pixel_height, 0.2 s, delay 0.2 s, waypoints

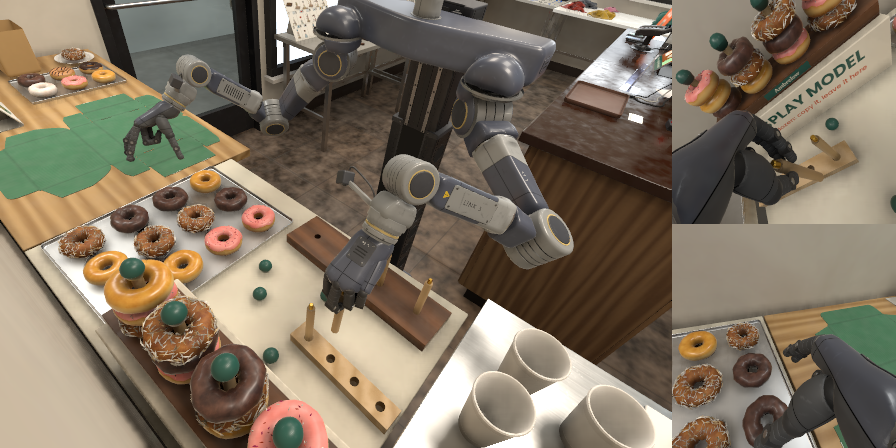R -416 537 782, 10 87 -49, -98 0 -20, 96, tips 15 -12 123, 23 106 124, 6 106 125, -10 40 66, -21 39 59. L 57 515 362, 0 100 0, 65 0 76, 10, tips 15 -31 124, 23 -55 125, 6 -58 126, -9 -40 63, -21 -39 57. Base. Camera 689, 6 68 73, 100 -9 0

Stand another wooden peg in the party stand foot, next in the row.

R155155152500499500500t500500500i499500500m500500500r500500500l500500500 L348251182500500500497t500499500i500501500m500501500r500500501l500500501 B500499500
